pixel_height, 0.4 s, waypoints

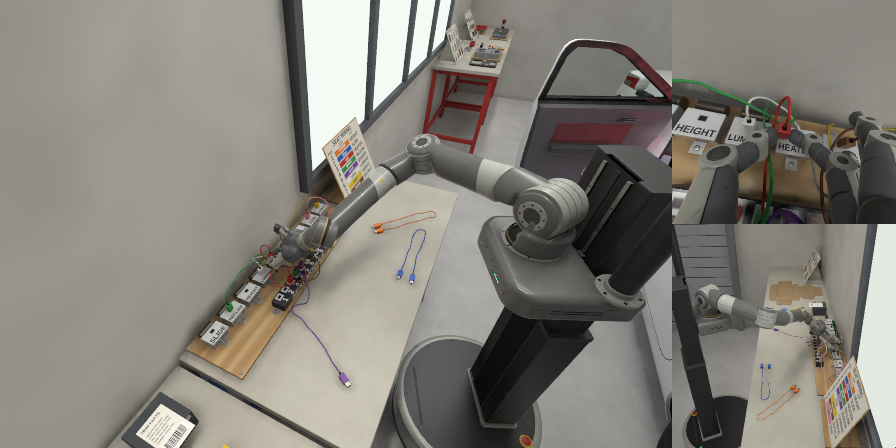R -224 854 830, -68 67 31, 33 -11 94, 13, tips 0 -20 176, 30 94 177, 0 16 178, -30 95 177. Base. Camera 951, 0 65 76, 100 1 0

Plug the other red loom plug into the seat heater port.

R275253083500500500488t500507498i500501500m500489496r500500500 B500500500
